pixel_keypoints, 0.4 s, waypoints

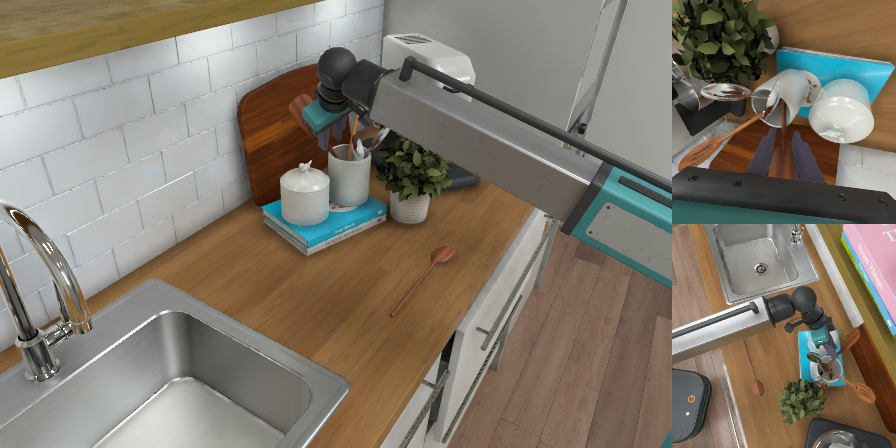R -14 -193 1175, -6 32 95, -77 58 -25, 30. Camera 692, 3 -84 -55

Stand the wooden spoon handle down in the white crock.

R496327487501360489485378488
